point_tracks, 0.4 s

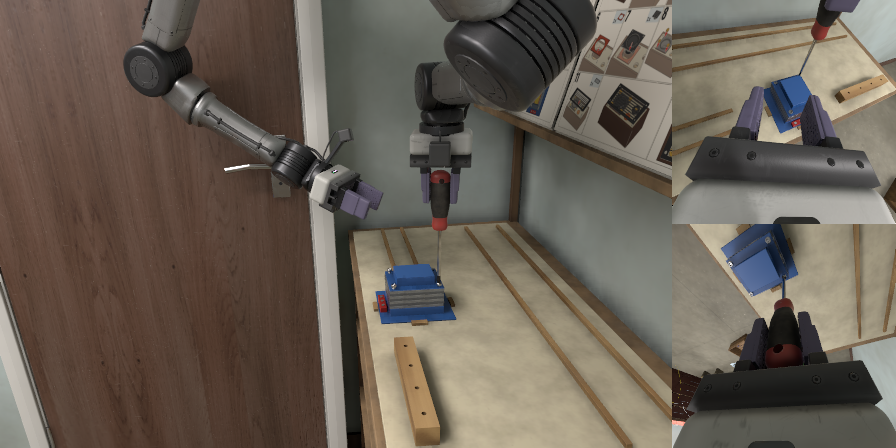R 173 -51 850, 5 94 34, 97 3 -24, 33. L 62 -39 977, 84 45 -30, -47 33 -82, 45. Base. Camera 489, -5 -94 -34
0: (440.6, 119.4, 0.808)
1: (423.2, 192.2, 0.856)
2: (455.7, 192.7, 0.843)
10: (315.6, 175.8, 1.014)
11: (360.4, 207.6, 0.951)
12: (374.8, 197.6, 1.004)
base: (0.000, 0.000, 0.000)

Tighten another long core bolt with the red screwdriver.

0: (440.7, 118.9, 0.808)
1: (435.5, 193.3, 0.844)
2: (443.2, 190.6, 0.855)
10: (315.6, 175.8, 1.014)
11: (360.4, 207.6, 0.951)
12: (374.8, 197.5, 1.004)
